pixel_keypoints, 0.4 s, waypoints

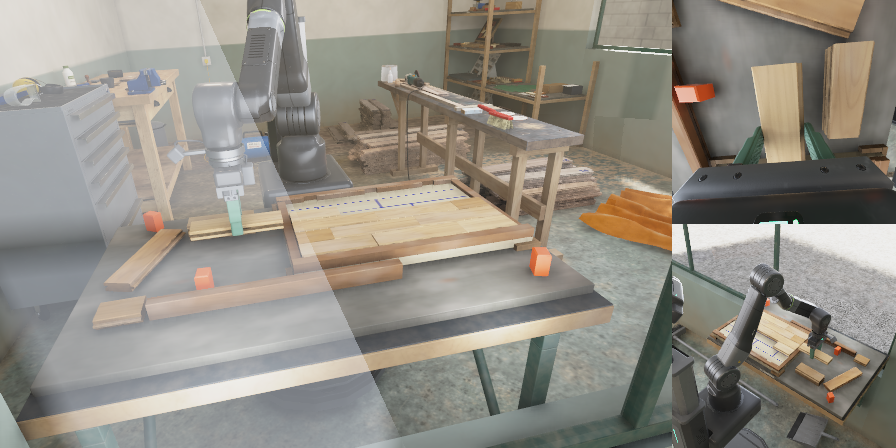R -193 -4 841, 5 90 43, -21 -42 89, 55. Base. Camera 1226, -5 -90 -43

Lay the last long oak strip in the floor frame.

R463379559471473564467455549 B500500500
